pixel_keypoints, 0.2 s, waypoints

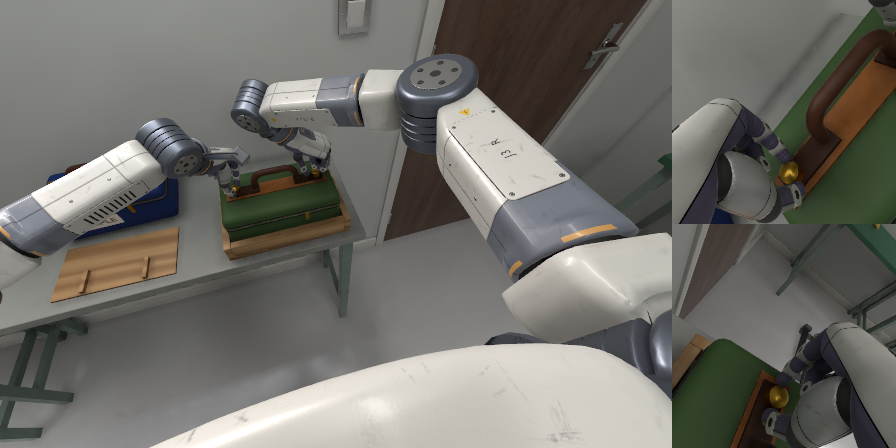R -54 -137 688, 0 59 81, 96 -22 16, 13, tips 15 27 124, 15 66 126, 6 44 68, -10 41 60, -22 40 54. L -243 -88 652, 0 59 81, -5 81 -59, 9, tips 15 -30 125, 15 -65 125, 7 -43 74, -10 -40 66, -21 -39 60. Base. Camera 633, 0 -59 -81

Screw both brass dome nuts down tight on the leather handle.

R474356500472423493484413507t500497500i500504499m500500502r500501503l501499503 L380381501395448506400439496t500494499i500504499m499500499r500500500l500500499 B500500500
